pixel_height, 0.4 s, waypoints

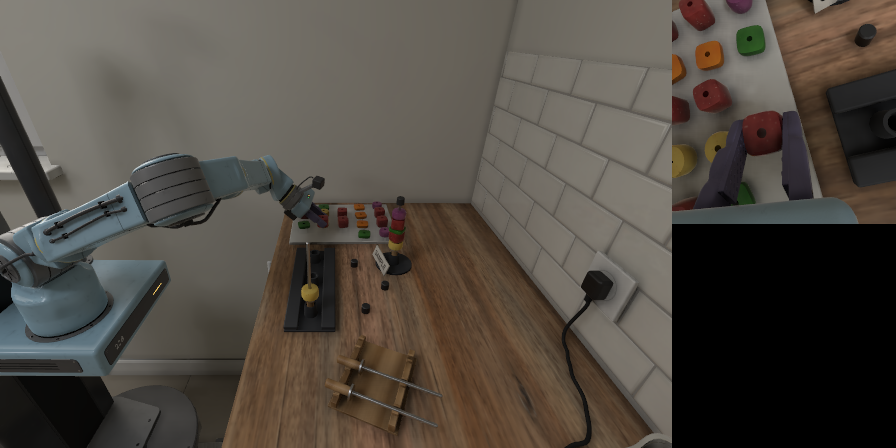R -35 438 766, 74 67 -7, -9 0 -100, 28. Camera 503, 0 50 87, 100 -1 0

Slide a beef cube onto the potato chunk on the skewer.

R309223133500495500495
